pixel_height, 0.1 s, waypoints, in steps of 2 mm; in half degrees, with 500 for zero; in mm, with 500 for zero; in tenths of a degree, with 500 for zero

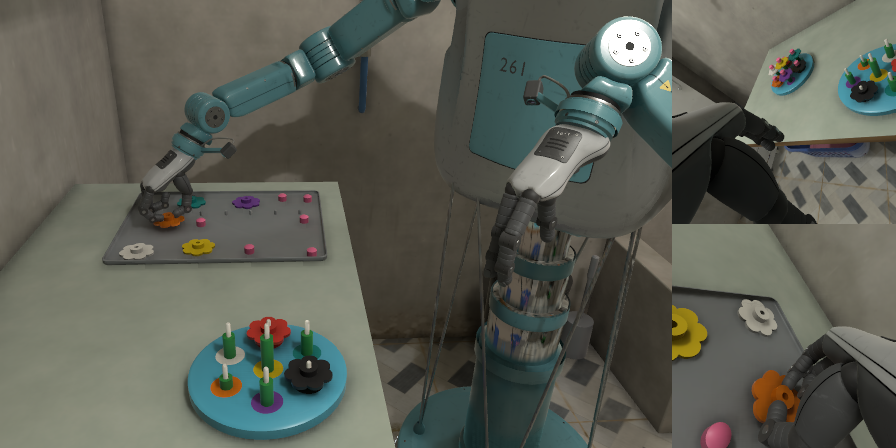R -314 494 994, 0 100 0, -81 0 -59, 7, tips 18 31 106, 18 62 108, 7 44 70. L 213 299 548, 0 100 0, 69 0 72, 96, tips 15 12 123, 21 -106 124, 4 -106 125. Base. Camera 1290, 1 44 90, 100 -2 0

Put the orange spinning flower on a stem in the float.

R170223412499490500493t500504498i501494497m500500496 L522249495 B500500500
